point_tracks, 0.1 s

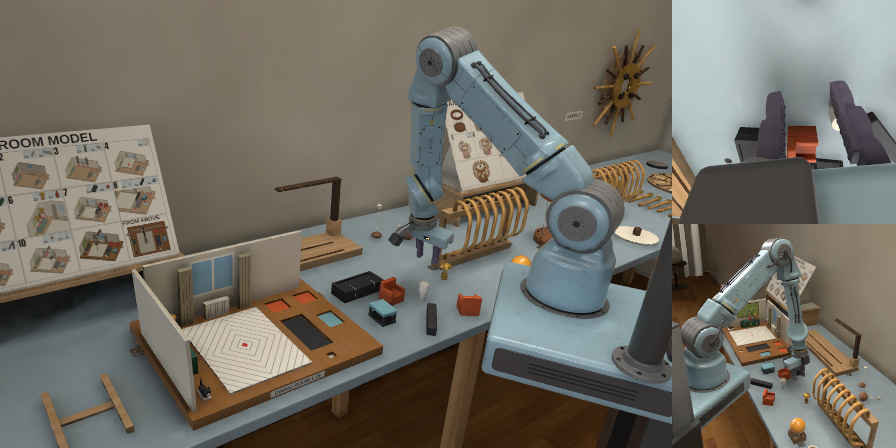R 220 74 1449, 5 83 55, 76 32 -56, 35. Base. Camera 702, 7 -91 -40
0: (422.4, 212.5, 1.383)
1: (412.0, 248.4, 1.464)
2: (430.1, 255.9, 1.433)
base: (0.000, 0.000, 0.000)

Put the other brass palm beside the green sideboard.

0: (435.8, 212.3, 1.408)
1: (426.3, 246.8, 1.492)
2: (444.5, 253.9, 1.462)
